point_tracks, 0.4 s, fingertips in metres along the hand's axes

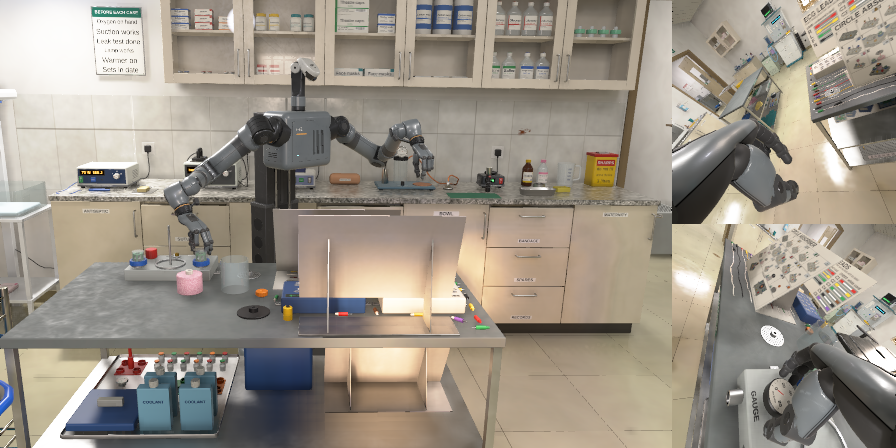R -494 92 2034, -2 97 24, 78 16 -60, 60, tips 16 9 123, 27 86 125, 6 84 125, -13 42 62. L 368 -212 2420, -1 97 24, -49 -21 85, 12, tips 17 -27 123, 25 -66 125, 6 -44 75, -13 -40 67. Base. Camera 656, 2 -97 -24
0: (197.5, 216.2, 2.006)
1: (191.9, 246.4, 2.058)
2: (206.0, 250.5, 2.010)
3 thumb: (0.016, 0.009, 0.123)
4 index: (0.027, 0.086, 0.125)
5 middle: (0.006, 0.084, 0.125)
6 ring: (-0.013, 0.042, 0.062)
10: (421.4, 145.9, 2.392)
11: (417.9, 173.3, 2.433)
12: (422.5, 174.4, 2.406)
13 thumb: (0.017, -0.027, 0.123)
14 index: (0.025, -0.066, 0.125)
15 middle: (0.006, -0.044, 0.075)
16 ring: (-0.013, -0.040, 0.067)
base: (0.000, 0.000, 0.000)

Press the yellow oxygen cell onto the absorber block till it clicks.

0: (196.0, 206.8, 1.999)
1: (191.3, 237.2, 2.053)
2: (203.7, 241.3, 2.001)
3 thumb: (0.017, 0.009, 0.123)
4 index: (0.027, 0.085, 0.125)
6 ring: (-0.013, 0.041, 0.066)
10: (421.4, 145.9, 2.392)
11: (417.9, 173.4, 2.434)
12: (422.5, 174.4, 2.406)
15 middle: (0.006, -0.044, 0.074)
16 ring: (-0.013, -0.040, 0.066)
